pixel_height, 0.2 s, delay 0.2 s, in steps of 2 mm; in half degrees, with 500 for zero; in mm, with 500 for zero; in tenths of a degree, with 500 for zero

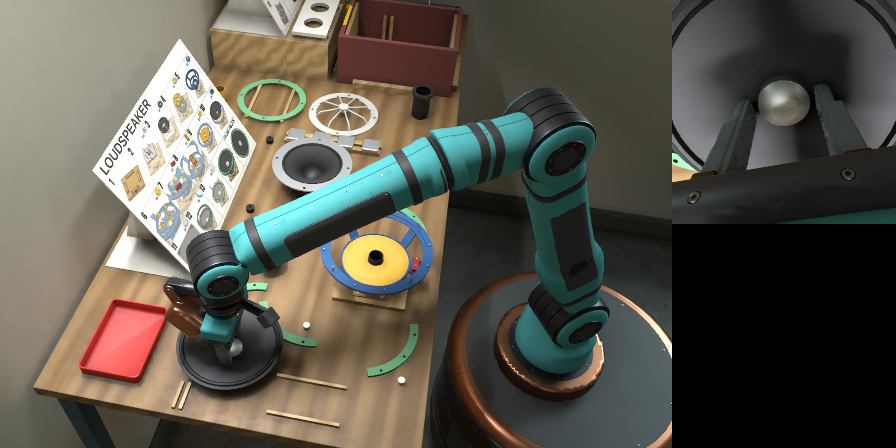R -161 1007 638, 0 100 0, -18 0 -98, 49. Base. Camera 1848, 2 73 68, 100 -3 0

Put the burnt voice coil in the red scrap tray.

R229340425500500499499 B500500500
